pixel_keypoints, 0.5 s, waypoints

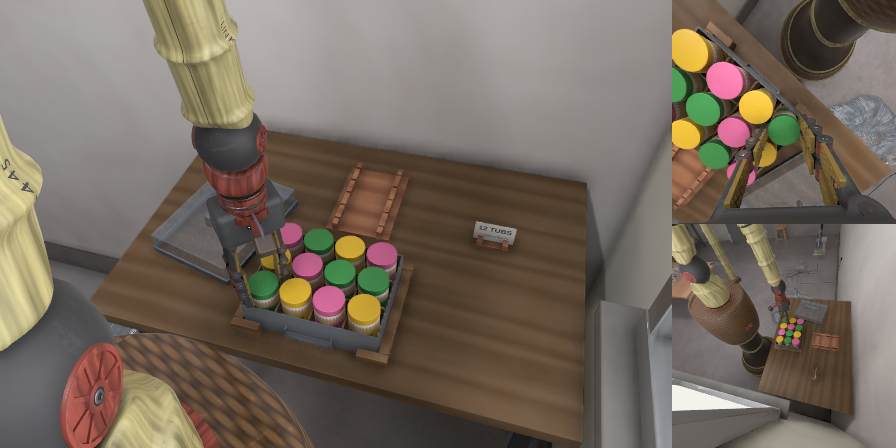R -113 88 858, 4 68 73, -89 36 -28, 47. Base. Camera 766, -4 -69 -72

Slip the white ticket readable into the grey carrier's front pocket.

R414505502450569504401599499 B501500500
